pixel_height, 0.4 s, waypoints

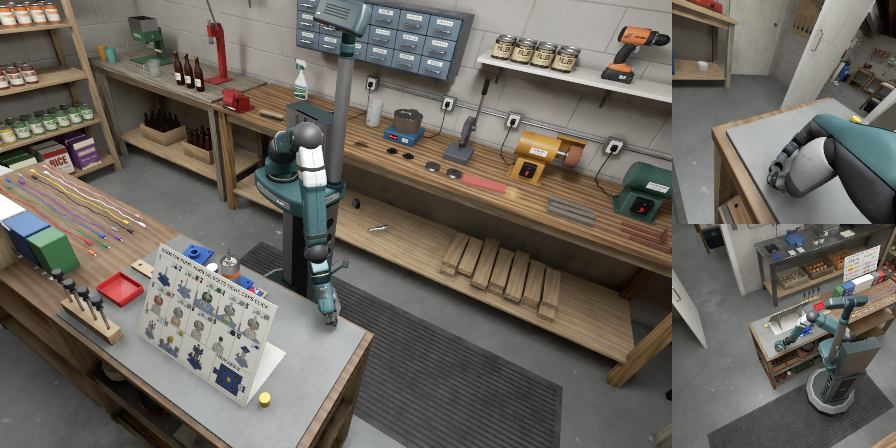R 85 977 743, 33 94 -2, -5 0 -100, 8, tips 15 30 124, 15 61 126, 6 44 72. Base. Camera 1008, 6 61 79, 100 -9 0

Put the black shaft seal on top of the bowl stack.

R329303102501503500492t501507499i501492498m500500496
